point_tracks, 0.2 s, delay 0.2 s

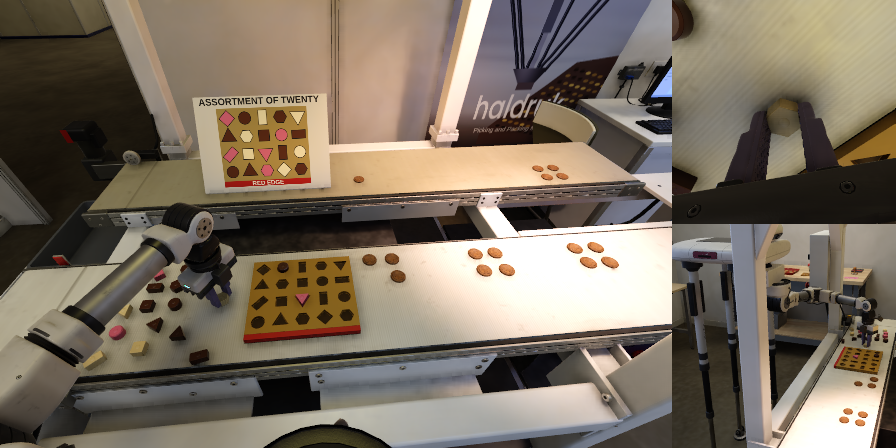R -263 165 685, 0 74 67, 42 -61 67, 25. Base. Head -4 42. Camera 603, 0 -74 -67
0: (204.7, 260.5, 0.604)
1: (213.2, 302.8, 0.669)
2: (226.7, 287.6, 0.700)
base: (0.000, 0.000, 0.000)
head: (-0.068, 0.739)

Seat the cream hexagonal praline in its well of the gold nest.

0: (202.9, 251.2, 0.587)
1: (212.2, 294.8, 0.654)
2: (225.3, 281.1, 0.681)
head: (-0.068, 0.741)
